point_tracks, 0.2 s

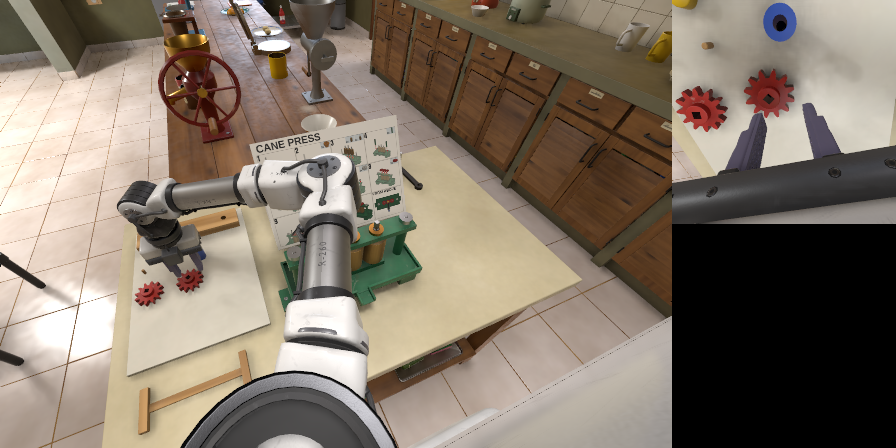R -362 109 712, 0 66 75, 93 -28 25, 40. Base. Head -22 49. Camera 684, 0 -66 -75
0: (166.4, 236.5, 0.622)
1: (174.5, 271.2, 0.704)
2: (200.2, 263.5, 0.720)
base: (0.000, 0.000, 0.000)
head: (-0.383, 0.849)

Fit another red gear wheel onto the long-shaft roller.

0: (161.6, 242.0, 0.636)
1: (170.0, 275.3, 0.719)
2: (195.3, 267.7, 0.734)
